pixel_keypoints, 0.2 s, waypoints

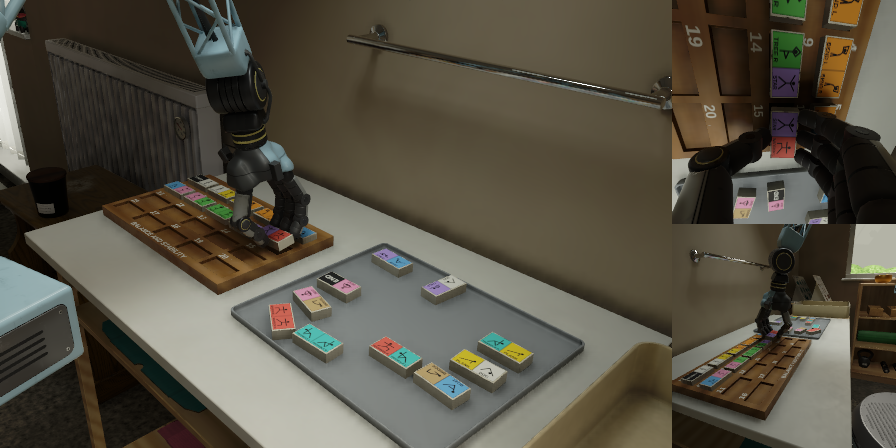R -117 10 1224, 17 85 50, 72 -45 53, 31, tips 0 -28 175, 30 26 178, 0 26 178, -30 26 178. Camera 1365, 1 -90 -44

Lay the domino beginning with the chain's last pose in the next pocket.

R421424502428516505443503498t500517494i500490497m500491498r500489497
